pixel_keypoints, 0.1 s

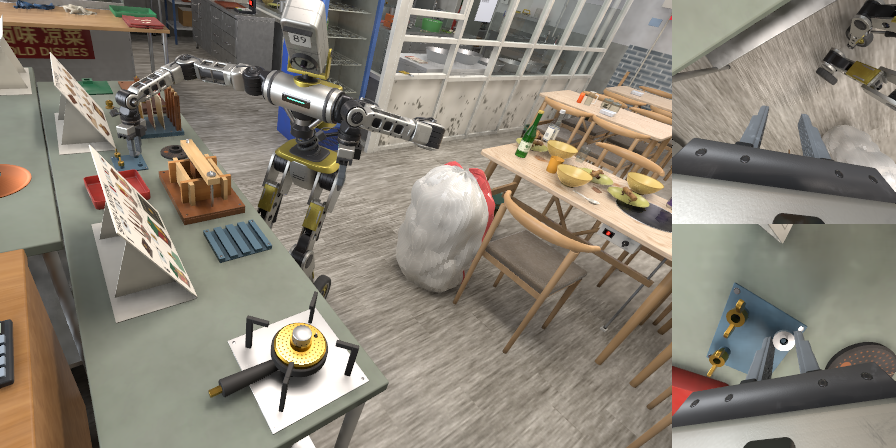R -796 -289 1515, -16 80 58, 20 -55 81, 29. L 15 -146 1199, -16 80 57, 9 -57 82, 42. Base. Camera 1603, 16 -80 -58

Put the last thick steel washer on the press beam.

R297337485299382493303379478 L511377500 B500500500
